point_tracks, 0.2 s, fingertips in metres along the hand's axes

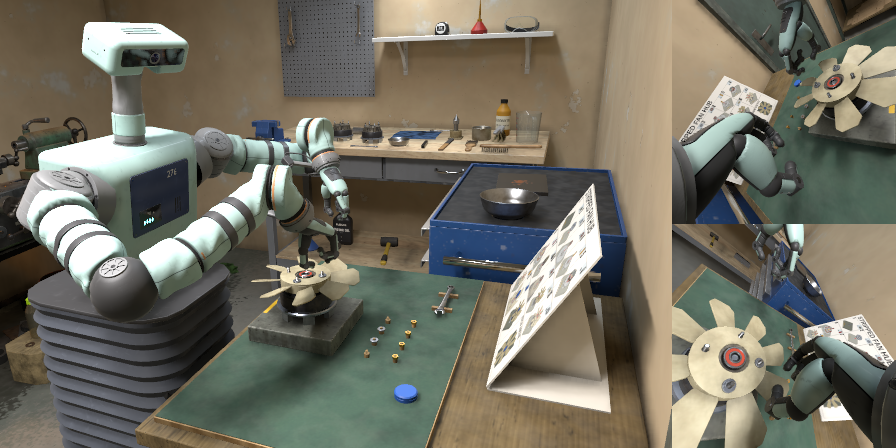R -30 81 1051, 4 95 32, 80 -22 56, 14, tips 14 21 91, 14 58 92, 5 37 62. L 0 -10 1238, 3 95 32, -54 -25 80, 14, tips 14 -21 91, 14 -58 91, 5 -37 62. Base. Camera 583, -4 -95 -32
0: (316.3, 205.2, 1.013)
1: (312.1, 268.1, 1.042)
2: (326.6, 263.4, 1.060)
3 thumb: (0.014, 0.021, 0.091)
4 index: (0.014, 0.058, 0.092)
5 middle: (0.005, 0.037, 0.062)
10: (333.1, 165.9, 1.200)
11: (331.0, 216.6, 1.252)
12: (339.2, 220.3, 1.225)
13 thumb: (0.014, -0.021, 0.091)
14 index: (0.014, -0.058, 0.091)
15 middle: (0.005, -0.037, 0.062)
base: (0.000, 0.000, 0.000)

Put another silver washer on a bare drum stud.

0: (330.7, 208.3, 1.007)
1: (327.6, 271.9, 1.034)
2: (340.3, 266.2, 1.056)
4 index: (0.014, 0.057, 0.091)
10: (333.1, 165.8, 1.200)
11: (330.9, 216.6, 1.252)
12: (339.3, 220.3, 1.224)
13 thumb: (0.014, -0.021, 0.090)
